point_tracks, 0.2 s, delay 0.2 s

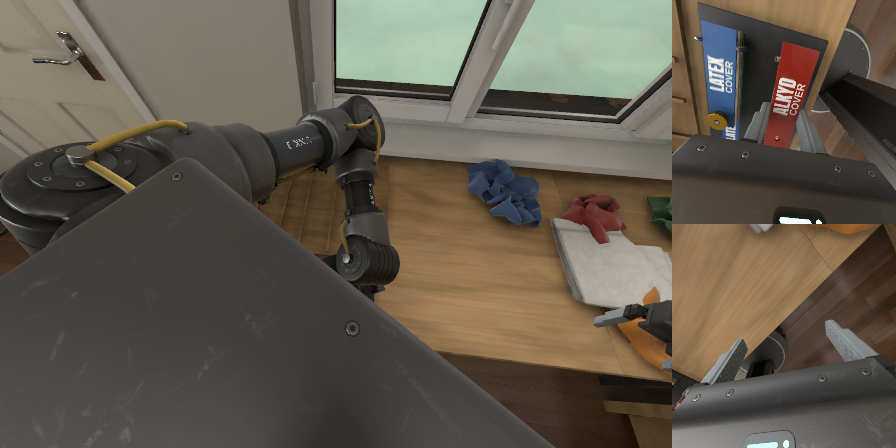R 573 227 520, 0 50 87, 77 56 -32, 110. L 2 204 672, 0 50 87, -11 86 -49, 37. Head 40 60. Camera 1494, 0 -50 -87
0: (709.2, 332.2, 0.416)
1: (597.8, 318.9, 0.541)
2: (673.8, 366.3, 0.499)
10: (336.0, 292.0, 0.568)
11: (334.6, 317.3, 0.658)
12: (337.1, 294.0, 0.686)
head: (0.697, 1.049)

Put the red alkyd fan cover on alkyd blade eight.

0: (708.9, 331.9, 0.416)
1: (597.6, 318.7, 0.541)
2: (673.6, 366.1, 0.499)
10: (336.0, 293.5, 0.580)
11: (334.9, 316.3, 0.673)
12: (336.9, 297.0, 0.696)
head: (0.695, 1.048)
